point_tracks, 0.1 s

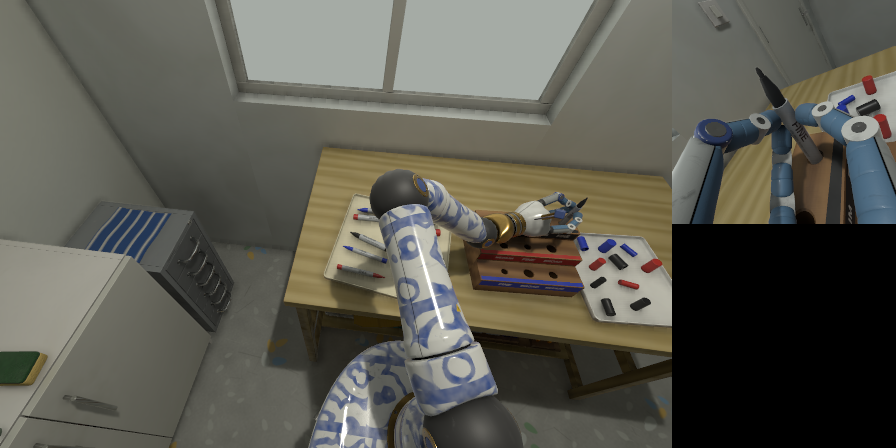R 583 -35 764, 96 -22 16, 14 90 40, 10, tips 0 -11 146, 18 9 148, -8 2 146. Base. Camera 750, 0 -61 -79
0: (526.4, 219.7, 0.745)
1: (569.0, 203.5, 0.758)
2: (567.0, 214.7, 0.770)
3: (0.000, -0.011, 0.146)
4: (0.018, 0.009, 0.148)
5: (-0.008, 0.002, 0.146)
base: (0.000, 0.000, 0.000)

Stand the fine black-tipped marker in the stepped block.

0: (526.5, 219.8, 0.745)
1: (568.7, 205.5, 0.759)
2: (567.3, 213.0, 0.768)
3: (0.000, -0.011, 0.145)
4: (0.011, 0.006, 0.145)
5: (-0.004, 0.002, 0.144)
